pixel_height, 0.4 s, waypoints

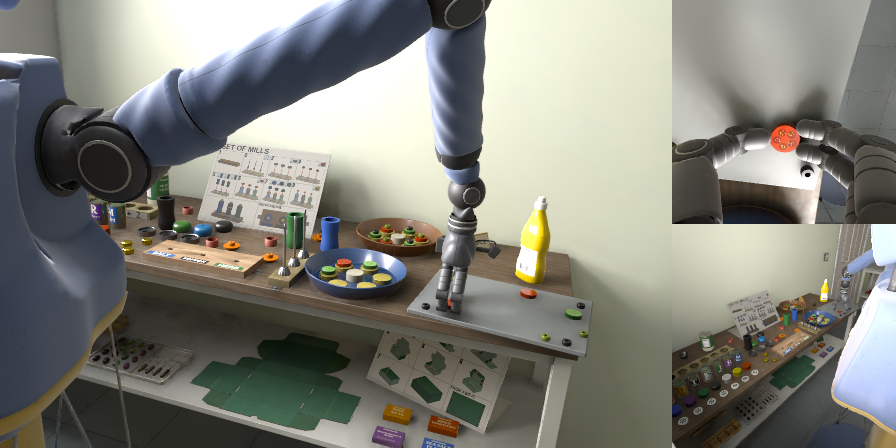R 285 563 1143, 0 100 0, -35 0 -94, 29, tips 0 -27 159, 15 24 160, -15 25 160. Base. Camera 577, 1 32 95, 100 -5 0

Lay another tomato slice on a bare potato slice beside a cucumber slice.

R452302020500500500497t500502499i500499500m500498500 B500500500
